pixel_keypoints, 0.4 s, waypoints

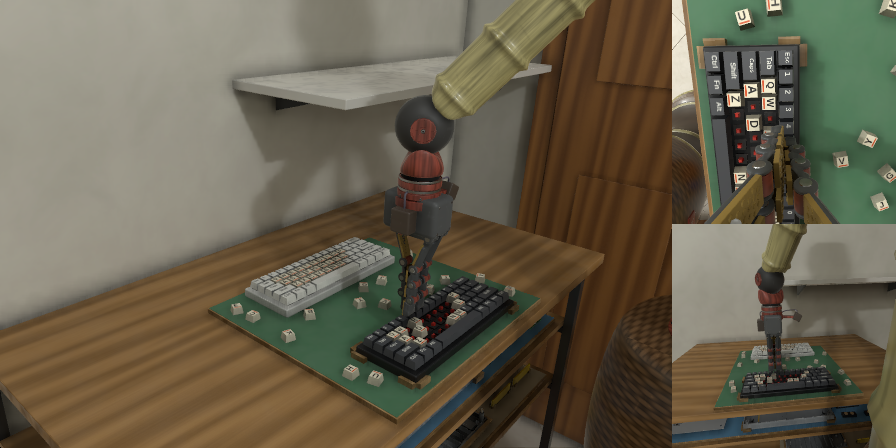R 117 120 906, -2 93 37, -76 -25 60, 0. Camera 512, 2 -93 -37

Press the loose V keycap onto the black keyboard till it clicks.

R555489579562593571541583580
